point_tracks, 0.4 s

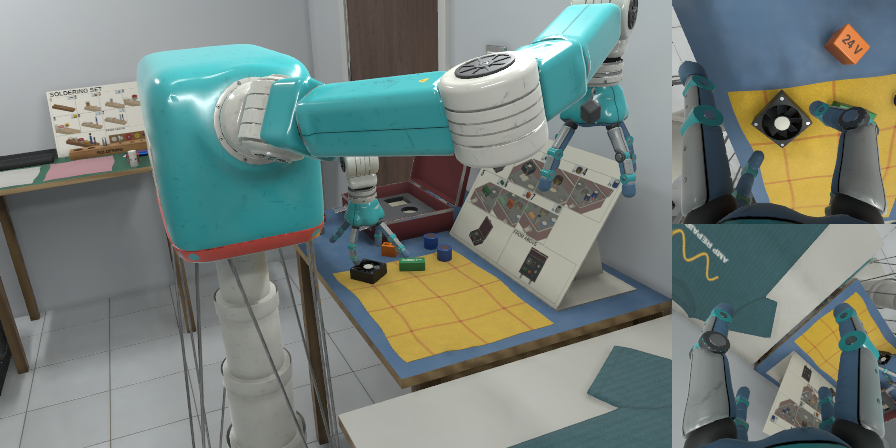R 353 -69 836, 7 93 37, -34 -33 88, 126, tips 0 -73 123, 72 0 123, 0 72 123, -72 0 123. L 70 59 1326, 10 90 43, 56 -41 72, 74, tips 0 44 123, 93 0 111, 0 -43 123, -96 0 108. Base. Camera 620, -7 -92 -37
0: (595.1, 86.6, 0.792)
1: (627.9, 187.9, 0.772)
2: (553.2, 161.1, 0.901)
3: (0.000, -0.073, 0.123)
4: (0.072, 0.000, 0.123)
5: (0.000, 0.072, 0.123)
6: (-0.072, 0.000, 0.123)
10: (362.0, 200.1, 1.275)
11: (377.3, 240.6, 1.360)
12: (355.2, 259.3, 1.292)
13: (0.000, 0.044, 0.123)
14: (0.093, 0.000, 0.111)
15: (0.000, -0.043, 0.123)
16: (-0.096, 0.000, 0.108)
base: (0.000, 0.000, 0.000)

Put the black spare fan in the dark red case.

10: (361.2, 211.2, 1.282)
11: (376.6, 250.8, 1.367)
12: (354.5, 269.9, 1.299)
13: (0.000, 0.045, 0.123)
14: (0.097, 0.000, 0.107)
15: (0.000, -0.044, 0.123)
